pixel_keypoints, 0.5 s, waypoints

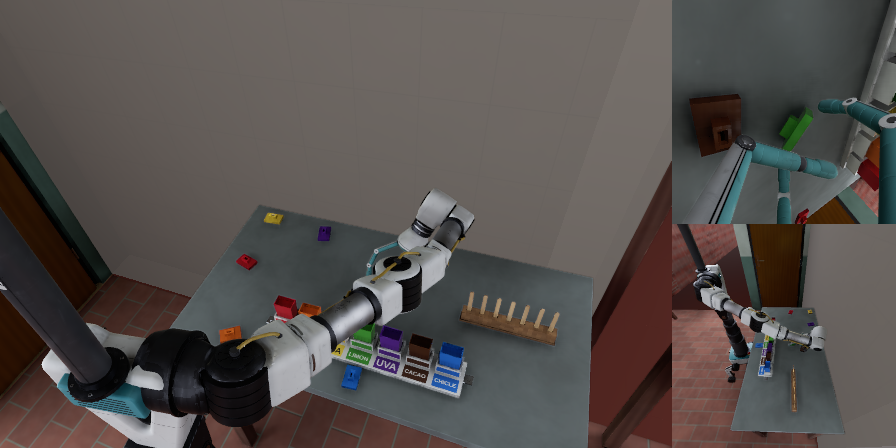R 141 183 1392, -44 80 41, -77 -10 -63, 91, tips 0 52 155, 45 26 199, -45 26 199. Base. Camera 1131, -8 -71 -70

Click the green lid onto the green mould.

R567547502561595504532593500t500501499i500501500m500501500 B500500500
